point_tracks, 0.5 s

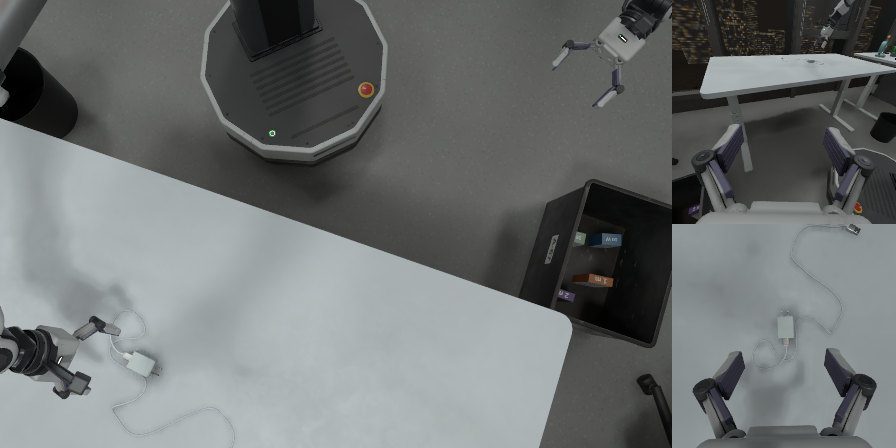R -403 232 963, 37 29 88, -43 90 -11, 96. L 440 -253 1038, -69 72 9, -72 -69 6, 96. Camera 1108, 1 -12 -99
0: (42.2, 352.3, 0.857)
1: (116.1, 327.2, 0.970)
2: (83.8, 389.6, 0.956)
10: (620.3, 37.6, 1.027)
11: (549.6, 65.3, 1.042)
12: (596.5, 107.7, 1.034)

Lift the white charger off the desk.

0: (54.5, 349.8, 0.895)
1: (124.2, 326.0, 1.008)
2: (93.2, 386.0, 0.994)
10: (610.1, 46.9, 1.065)
11: (541.9, 73.5, 1.079)
12: (587.1, 114.4, 1.072)
